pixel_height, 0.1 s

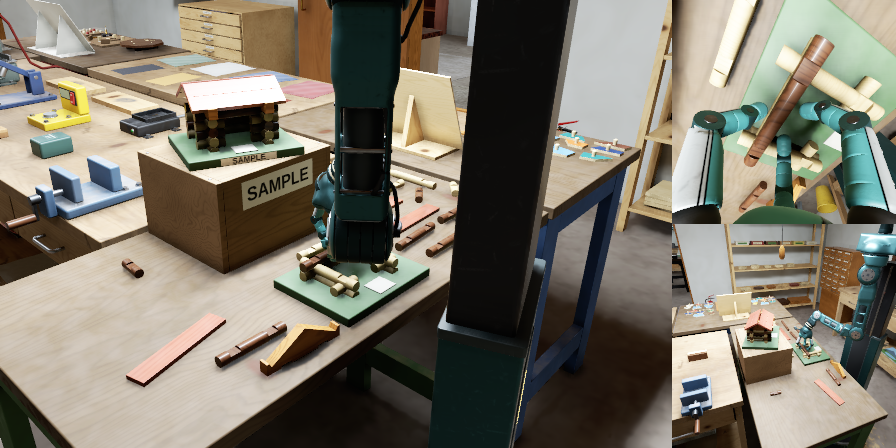R 7 586 1095, 1 100 1, 73 0 -68, 42, tips 0 -30 152, 25 14 152, -25 14 152. Base. Camera 648, 0 44 90, 100 -1 0

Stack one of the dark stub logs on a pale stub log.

R334241078499498500501t500500500i500500500m499501501 B500500500
